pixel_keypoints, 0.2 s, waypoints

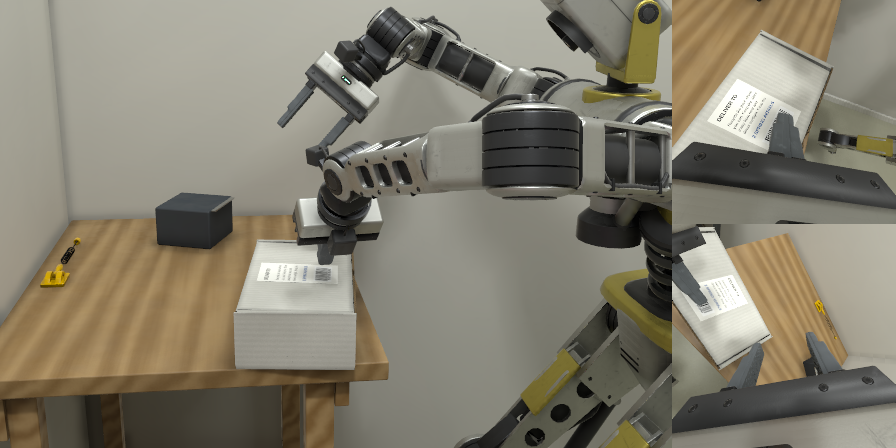R -53 -138 1237, -66 75 4, -75 -66 4, 60. L -15 45 1148, -18 52 83, 97 -7 25, 0. Base. Camera 485, 1 -96 -29

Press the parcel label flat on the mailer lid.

R516279499484391500446341500 L505494505497558505482560504 B500500500
